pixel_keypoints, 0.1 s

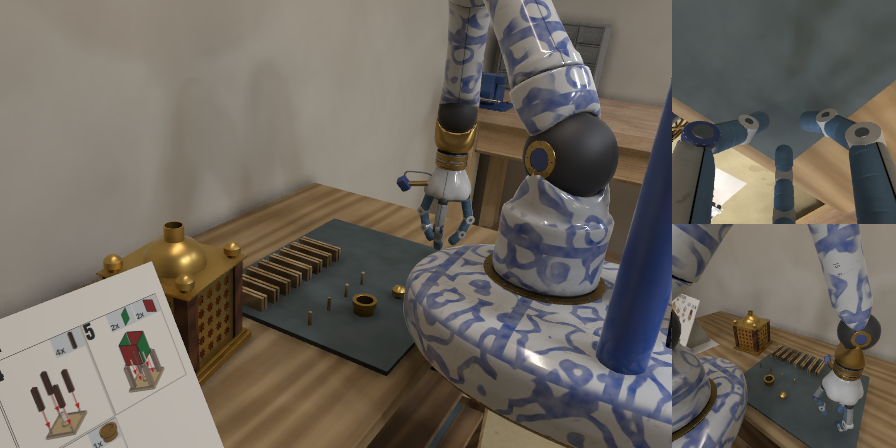R 208 28 1191, -6 92 38, 34 -34 88, 32, tips 0 -24 146, 21 12 146, -21 12 146. Base. Camera 542, 6 -92 -39

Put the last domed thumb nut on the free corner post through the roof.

R611434499600528497605511502t500500500i500500500m500500500 B501541500
